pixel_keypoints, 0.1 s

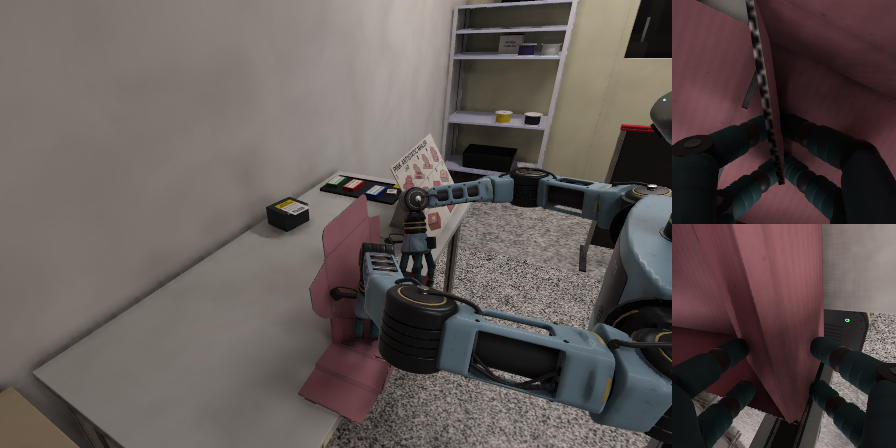R 217 157 988, 6 100 -1, 59 -2 81, 41, tips 18 -32 129, 19 26 129, -19 27 129, -19 -30 130. L 69 263 896, -7 86 50, 10 -49 87, 0, tips 19 2 128, 19 -10 128, -19 -5 129, -19 4 129. Base. Camera 1501, -5 -88 -48

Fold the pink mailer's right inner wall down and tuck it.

R584522502580590504589589489t500502500i500497500m500497499r500500500 L532614509526666508526675508t500485491i500525486m500529480r500471480 B500500500
